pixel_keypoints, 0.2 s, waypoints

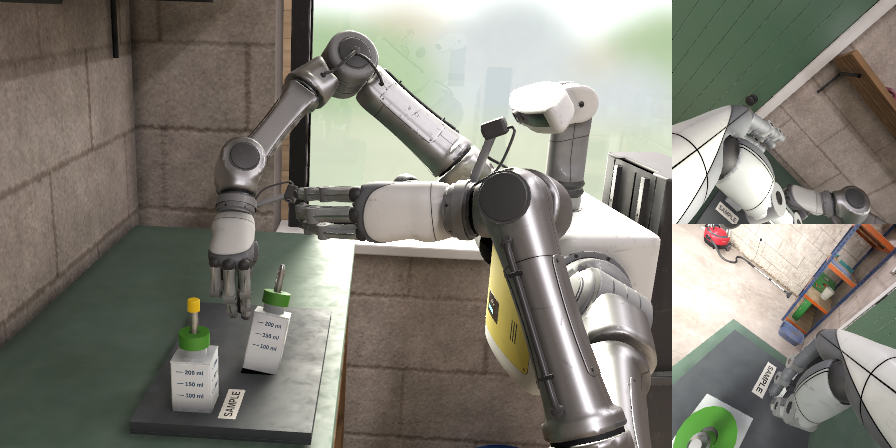R -150 131 1173, -3 96 29, -4 29 -96, 0, tips 17 42 133, 26 59 136, 6 55 136, -11 43 72. L 17 -38 915, -43 -13 90, 90 -19 40, 104, tips 9 10 133, 25 -112 135, 7 -113 135, -11 -113 131. Camera 1466, 3 -96 -29

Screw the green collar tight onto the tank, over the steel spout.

R403512500405616501403626498t499495500i499503500m500507500r500500500 L561468500556440500467465500
